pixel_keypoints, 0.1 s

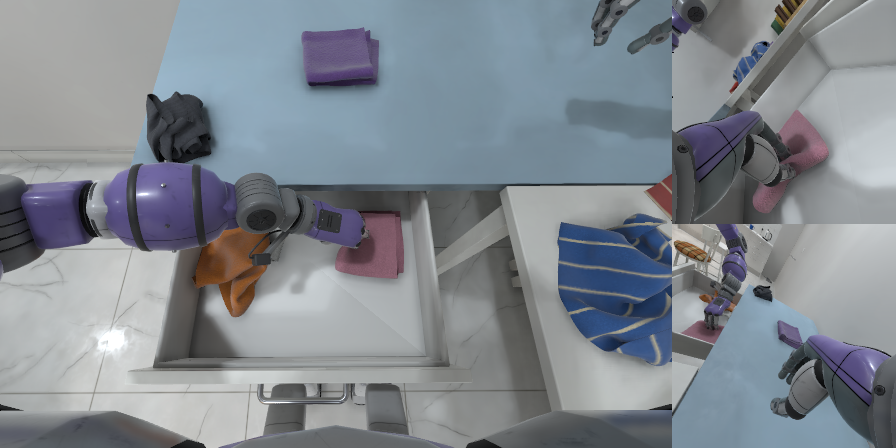R 384 -250 380, -6 34 94, -94 -34 6, 30, tips 15 24 124, 21 70 126, 4 69 125, -13 70 122. L 26 33 578, 22 19 96, -97 -11 24, 3, tips 16 -35 125, 23 -54 126, 4 -53 126, -12 -47 121. Base. Head 0 69. Camera 1251, 0 -36 -93

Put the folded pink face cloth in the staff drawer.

R886095501800228501766214500t500500500i500500500m500500500r500500500 L491505504501521502509523504t503464483i496522490m501510495r500500500
